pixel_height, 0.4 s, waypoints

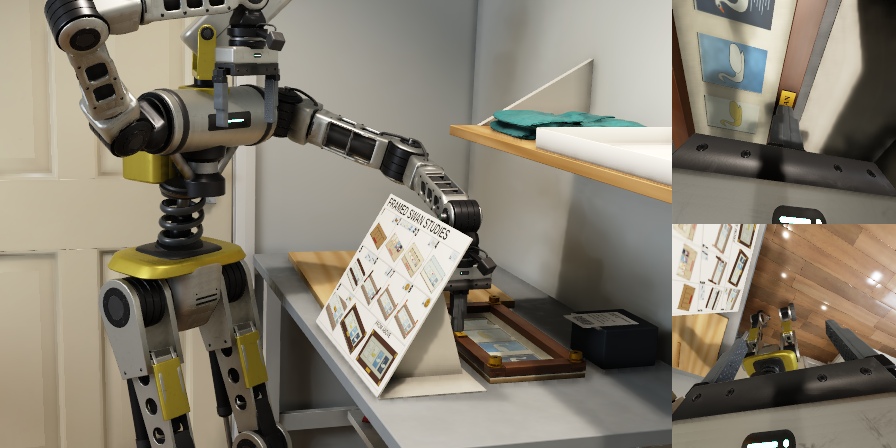R -149 165 1699, 0 100 0, -62 0 -79, 110. L 244 554 1788, 1 100 -1, -97 1 -24, 0. Base. Camera 600, 1 20 98, 100 -3 0

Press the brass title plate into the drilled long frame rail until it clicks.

R248117435500500500500 L456328038500500500500 B500500500
